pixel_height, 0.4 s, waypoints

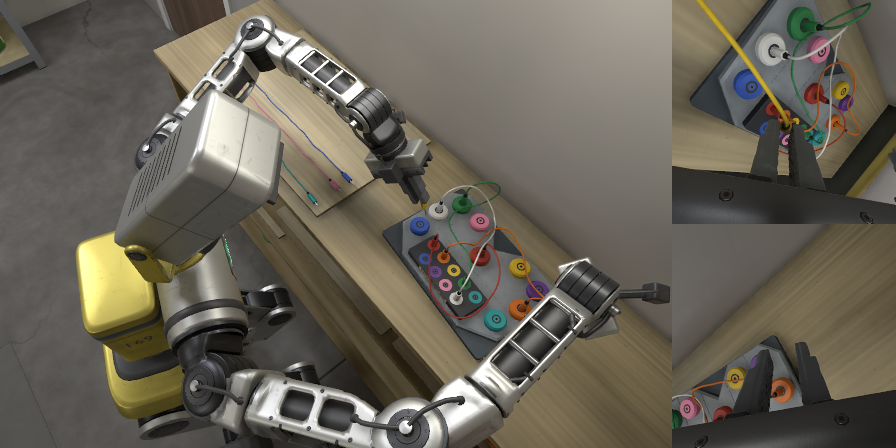R 407 759 297, 45 86 25, 20 17 -96, 23. L 152 784 531, 49 82 -30, 74 -58 -35, 11. Base. Camera 928, -1 86 51, 100 1 0

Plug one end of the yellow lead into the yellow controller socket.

R587304168500500500500 L433239168539532493489 B500500500
